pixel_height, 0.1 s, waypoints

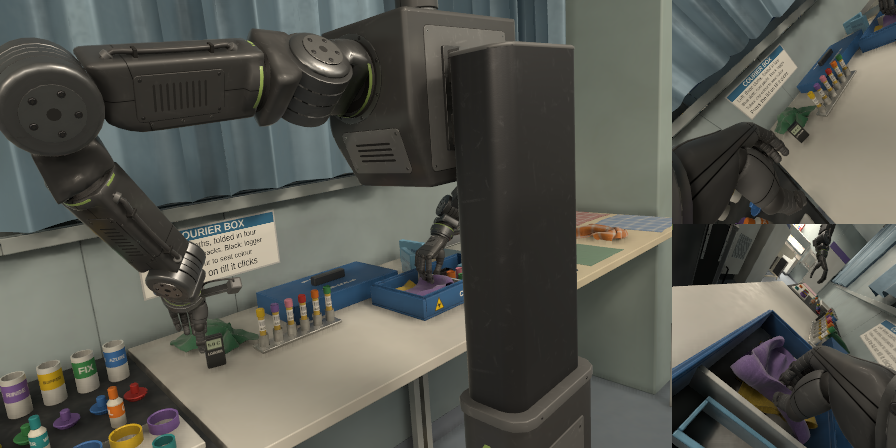R 223 422 1297, -5 100 -3, -79 -6 -61, 0, tips 13 36 102, 17 50 105, 3 49 104, -10 45 103, -23 46 92. L -267 326 804, -4 98 17, 28 18 -94, 45, tips 12 -10 104, 18 -68 105, 3 -68 105, -11 -69 102, -23 -71 92. Base. Camera 473, -2 19 98, 99 10 0

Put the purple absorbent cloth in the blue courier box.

R433280042501500498499t502513494i500490496m500496498r500500500l500500500 L200336147500500500499t500500500i500501500m500500500r500500500l500500500 B500500500
